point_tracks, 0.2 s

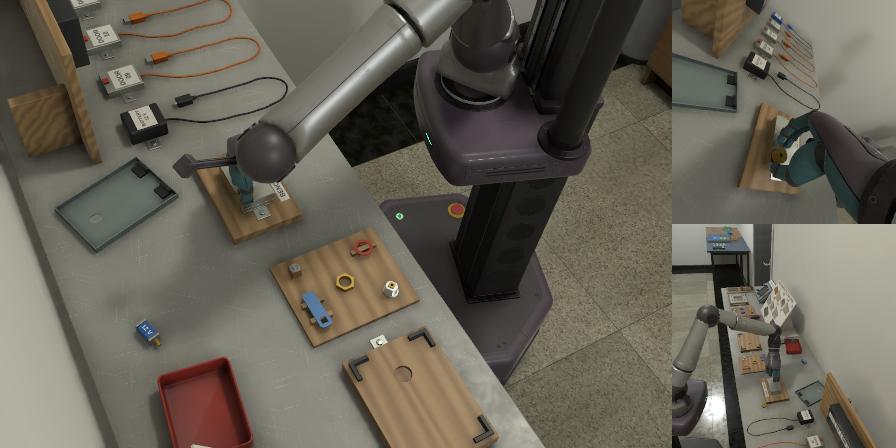R -143 -55 1212, -7 59 80, -23 -79 56, 30, tips 15 24 125, 24 69 126, 7 69 125, -10 40 66, -21 39 59. Base. Camera 1013, 6 -59 -80
0: (241.0, 134.7, 1.116)
1: (245.5, 200.1, 1.198)
2: (240.3, 175.3, 1.226)
3: (0.015, 0.024, 0.125)
4: (0.024, 0.069, 0.126)
5: (0.007, 0.069, 0.125)
6: (-0.010, 0.040, 0.066)
7: (-0.021, 0.039, 0.059)
base: (0.000, 0.000, 0.000)

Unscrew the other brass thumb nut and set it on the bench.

0: (240.9, 136.4, 1.116)
1: (238.5, 198.1, 1.202)
2: (249.0, 179.9, 1.224)
3: (0.015, 0.030, 0.125)
4: (0.024, 0.063, 0.126)
5: (0.007, 0.065, 0.126)
7: (-0.022, 0.039, 0.060)
